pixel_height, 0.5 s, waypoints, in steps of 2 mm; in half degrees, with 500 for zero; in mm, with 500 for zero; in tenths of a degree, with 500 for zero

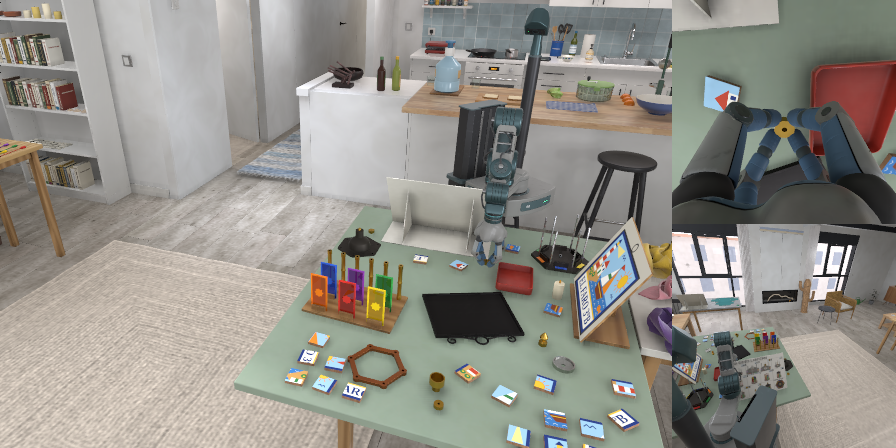R 533 937 1556, 0 100 1, 36 0 -93, 19, tips 0 -18 157, 19 0 157, 0 20 157, -19 0 157. Base. Camera 1801, 0 45 89, 100 0 0

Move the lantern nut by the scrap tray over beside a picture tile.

R453266425499510500485t500509496i486500493m500485492r514500493 B500500500
